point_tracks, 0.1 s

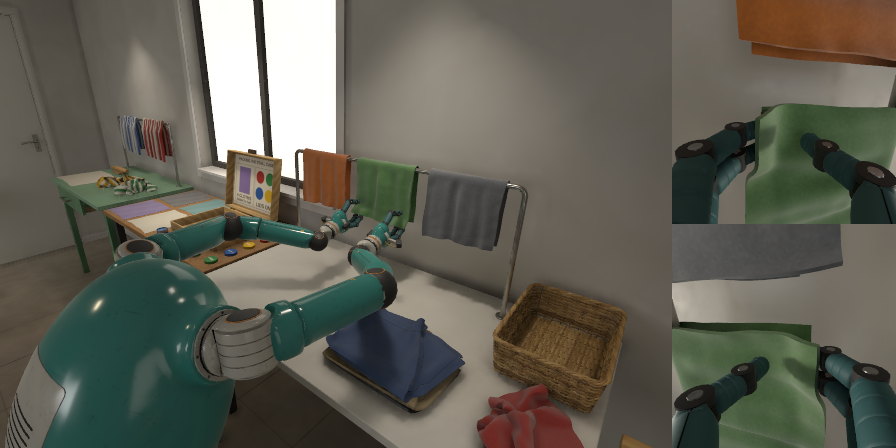R 222 -17 1276, 64 -51 57, 18 82 54, 27, tips 0 -22 145, 12 22 147, -12 22 147. L 83 -63 1394, 62 -52 59, -16 -82 -55, 30, tips 0 24 145, 12 -23 146, -12 -24 146. Base. Camera 695, 0 -93 -36
0: (378.9, 236.6, 1.208)
1: (398.0, 212.5, 1.264)
2: (399.1, 223.7, 1.289)
3: (0.000, -0.022, 0.145)
4: (0.012, 0.022, 0.147)
5: (-0.012, 0.022, 0.147)
10: (337.4, 222.8, 1.324)
11: (356.0, 200.9, 1.381)
12: (357.7, 212.1, 1.408)
13: (0.000, 0.024, 0.145)
14: (0.012, -0.023, 0.146)
15: (-0.012, -0.024, 0.146)
base: (0.000, 0.000, 0.000)

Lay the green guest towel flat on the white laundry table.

0: (379.0, 237.5, 1.210)
1: (398.2, 214.6, 1.268)
2: (399.1, 223.6, 1.288)
3: (0.000, -0.017, 0.145)
4: (0.012, 0.017, 0.147)
5: (-0.012, 0.016, 0.147)
10: (337.6, 223.5, 1.326)
11: (356.3, 202.6, 1.385)
12: (357.7, 211.9, 1.408)
13: (0.000, 0.020, 0.145)
14: (0.012, -0.019, 0.146)
15: (-0.012, -0.018, 0.146)
